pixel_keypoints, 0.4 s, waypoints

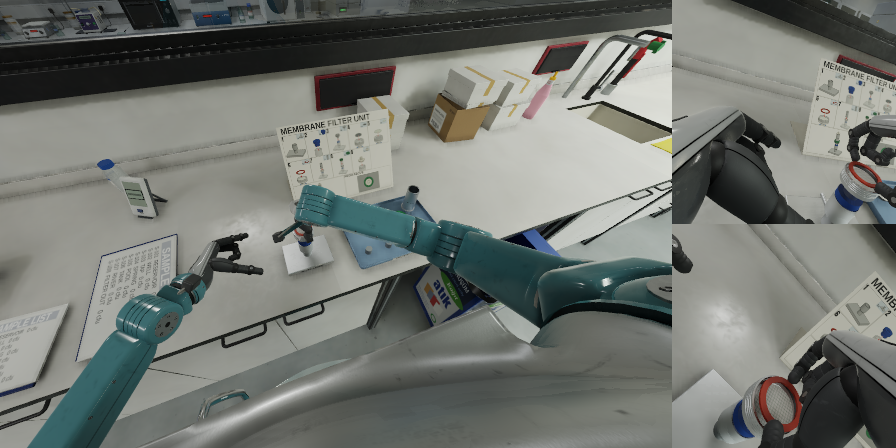R -92 16 635, 1 61 79, -40 -72 57, 28, tips 16 18 107, 16 77 108, 6 44 66. L -211 71 555, 75 -3 66, 50 68 -54, 72, tips 15 12 123, 16 -106 124, 6 -44 74. Base. Camera 653, 0 -62 -78

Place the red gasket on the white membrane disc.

R461464506469514511465502497t500503499i501496499m500499501 L358551500420561504409523497t500500500i500500500m500500500 B500500500
